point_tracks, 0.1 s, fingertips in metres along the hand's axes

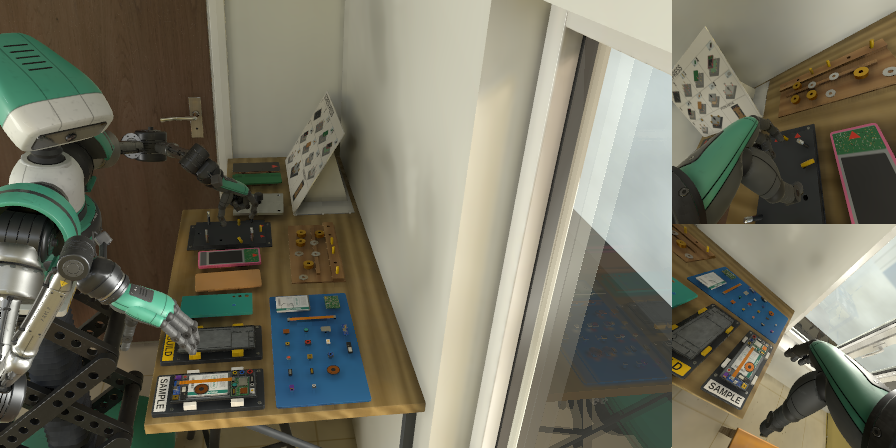R -316 212 1113, -2 88 48, 99 -5 13, 96, tips 15 -12 123, 21 106 124, 4 106 125, -13 107 122, -28 104 102. L -271 -15 1729, -3 88 48, -85 23 -47, 45, tips 16 -5 123, 16 -87 122, 7 -43 74, -10 -40 66, -21 -39 60. Base. Camera 1761, 3 -87 -48
0: (150.0, 286.1, 1.055)
1: (124.4, 343.9, 1.105)
2: (191.1, 339.3, 1.121)
3 thumb: (0.015, -0.012, 0.123)
4 index: (0.021, 0.106, 0.124)
5 middle: (0.004, 0.106, 0.125)
6 ring: (-0.013, 0.107, 0.122)
7 little: (-0.028, 0.104, 0.102)
10: (234.9, 178.3, 1.671)
11: (226.2, 220.4, 1.713)
12: (248.0, 215.1, 1.744)
13 thumb: (0.016, -0.005, 0.123)
14 index: (0.016, -0.087, 0.122)
15 middle: (0.007, -0.043, 0.074)
16 ring: (-0.010, -0.040, 0.066)
17 little: (-0.021, -0.039, 0.060)
base: (0.000, 0.000, 0.000)

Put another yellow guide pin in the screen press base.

0: (150.0, 286.2, 1.055)
1: (124.4, 344.0, 1.105)
2: (191.2, 339.4, 1.121)
10: (235.1, 180.4, 1.674)
11: (229.0, 221.7, 1.720)
12: (245.6, 217.6, 1.743)
13 thumb: (0.016, -0.016, 0.107)
14 index: (0.016, -0.076, 0.108)
